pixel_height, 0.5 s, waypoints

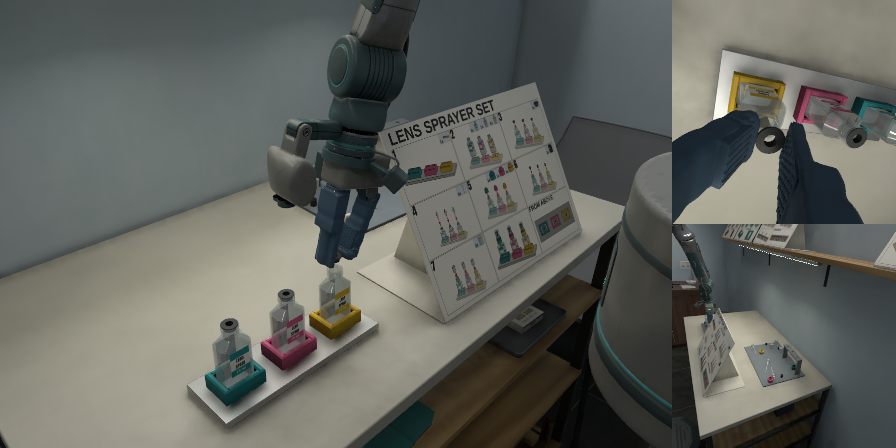R -12 398 644, -19 97 -15, -73 -25 -64, 20. Base. Camera 532, 0 48 88, 100 1 0

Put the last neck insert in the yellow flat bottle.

R328265116500500501499 B500500500
